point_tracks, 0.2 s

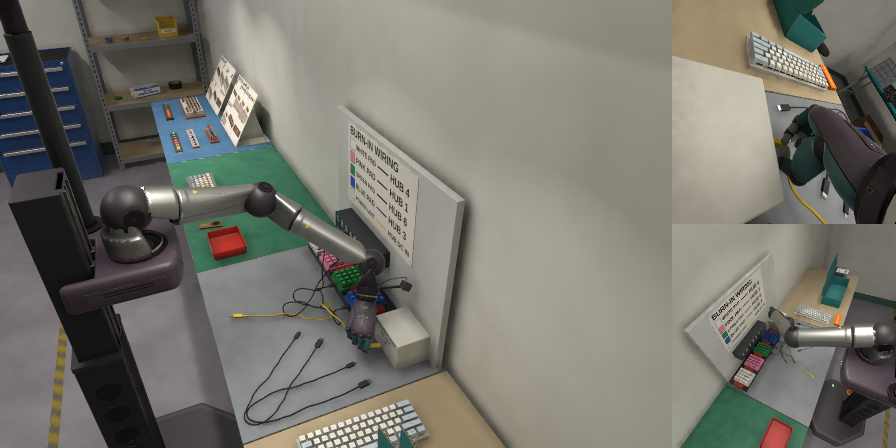R 84 342 1330, 0 84 54, -24 52 -82, 0, tips 16 38 107, 19 52 109, 7 45 63, -10 43 56, -22 41 51. Base. Camera 1838, -2 -84 -54
0: (367.0, 314.8, 1.266)
1: (366.3, 344.4, 1.338)
2: (364.9, 349.7, 1.322)
3: (0.016, 0.038, 0.107)
4: (0.019, 0.052, 0.109)
5: (0.007, 0.045, 0.063)
6: (-0.010, 0.043, 0.056)
7: (-0.022, 0.041, 0.051)
base: (0.000, 0.000, 0.000)

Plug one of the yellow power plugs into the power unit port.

0: (366.7, 314.8, 1.267)
1: (366.0, 344.2, 1.340)
2: (364.5, 349.7, 1.323)
3: (0.019, 0.049, 0.101)
4: (0.022, 0.042, 0.103)
5: (0.007, 0.045, 0.064)
7: (-0.022, 0.042, 0.052)
